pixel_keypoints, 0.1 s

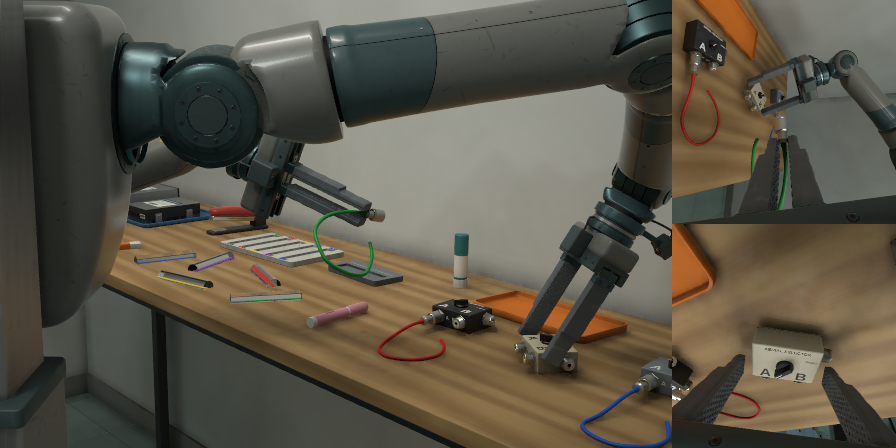R 276 159 1245, -51 85 13, 9 20 -98, 96. L 31 -17 1280, 85 42 -32, 33 -90 -30, 12. Camera 1218, 0 -98 -20

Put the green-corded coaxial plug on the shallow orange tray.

R759528498698623498726661498 L449428500524470501519489499
